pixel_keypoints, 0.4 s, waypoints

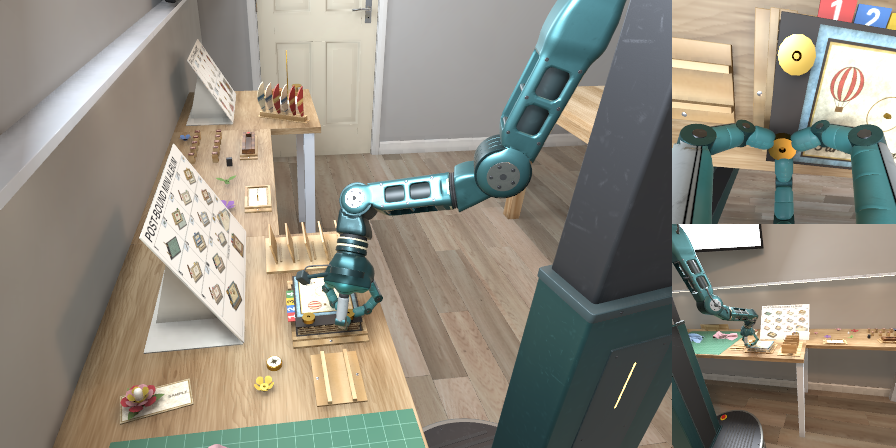R 25 191 1007, -1 86 52, 26 -50 83, 18, tips 0 -19 135, 14 8 134, -14 8 134. Base. Camera 709, 1 -86 -52

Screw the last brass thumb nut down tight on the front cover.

R514568499507642510517636489t500514490i486488488m514488487 B500500500
